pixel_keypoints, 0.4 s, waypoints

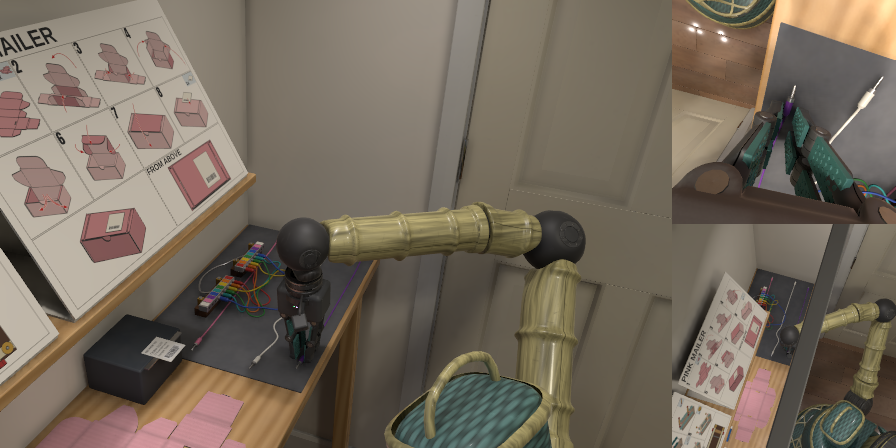R -57 221 1128, -2 82 58, -94 -21 27, 15. Base. Camera 763, 6 -87 -48

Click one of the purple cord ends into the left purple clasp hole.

R467609503475685503461678501 B500500500
